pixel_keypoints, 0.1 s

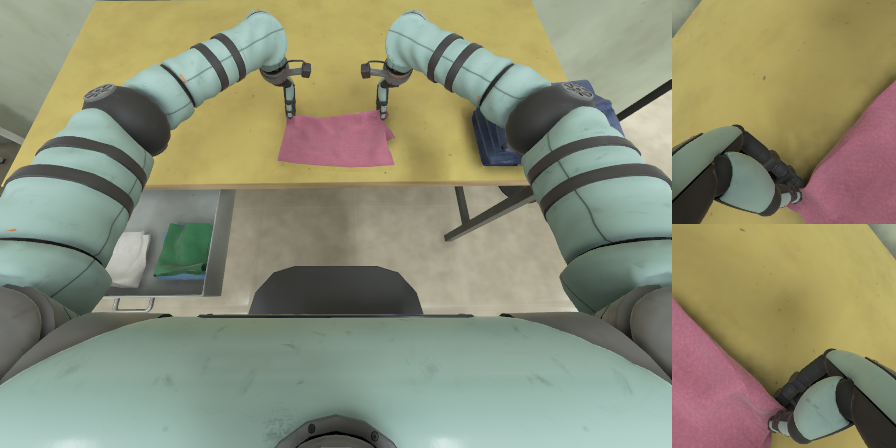R 124 -304 625, 0 69 73, 0 -73 69, 0, tips 8 33 104, 17 40 104, 2 46 105. L -125 -307 627, 0 68 73, 0 73 -68, 0, tips 11 -35 104, 19 -41 105, 3 -40 106. Base. Head 0 63. Camera 1323, 0 -32 -95

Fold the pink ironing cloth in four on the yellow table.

R551259504544338506543334505t510534481i499483489m502488494 L447257503454337504455332504t507468481i496523487m501512493 B500500500 E500499
